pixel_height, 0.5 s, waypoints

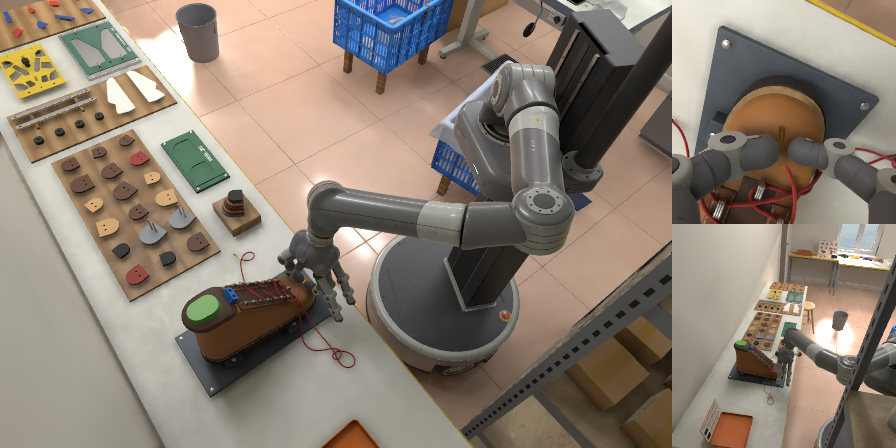R -25 1054 550, -19 97 -14, 84 9 -54, 6, tips 0 -16 158, 30 118 163, 0 13 160, -30 117 163. Base. Camera 1128, 4 82 57, 100 -5 0

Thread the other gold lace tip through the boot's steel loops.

R299287075500500500501t500500501i500506494m500500500r500506495
